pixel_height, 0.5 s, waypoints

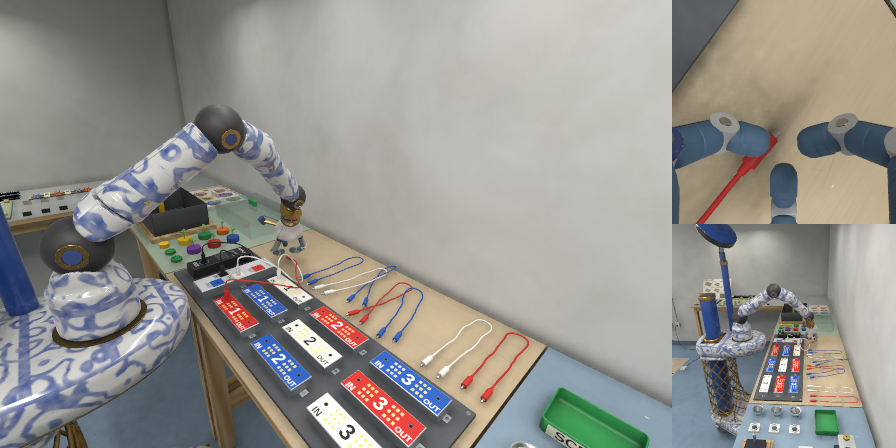R -164 503 1003, -18 89 42, 64 -22 74, 21, tips 0 -19 132, 16 9 132, -16 9 132. Base. Camera 538, 1 37 93, 100 -1 0

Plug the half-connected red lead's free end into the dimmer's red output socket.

R287251030503501501501t500500500i499499500m500500500 B500500500
